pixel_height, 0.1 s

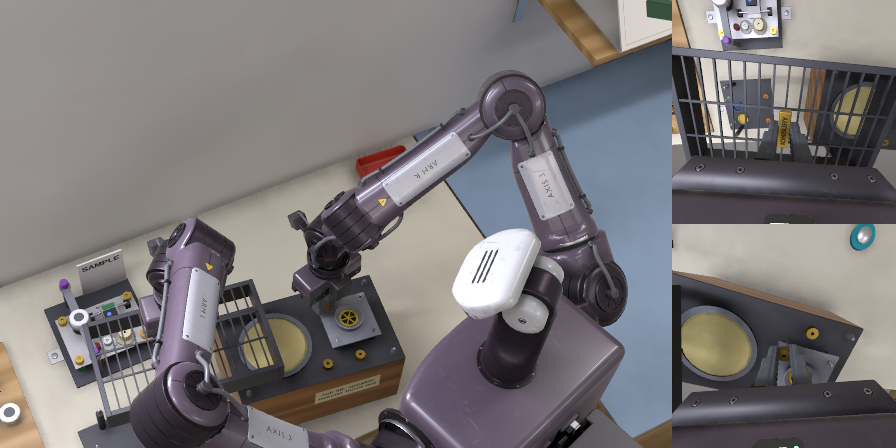R 86 1625 980, 0 100 0, 76 0 66, 14. L -141 1557 863, 0 100 0, 94 0 34, 14. Base. Camera 1802, 5 82 58, 100 -7 0

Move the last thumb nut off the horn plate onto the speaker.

R323302181500500500486 L181339247500500500486 B500500500
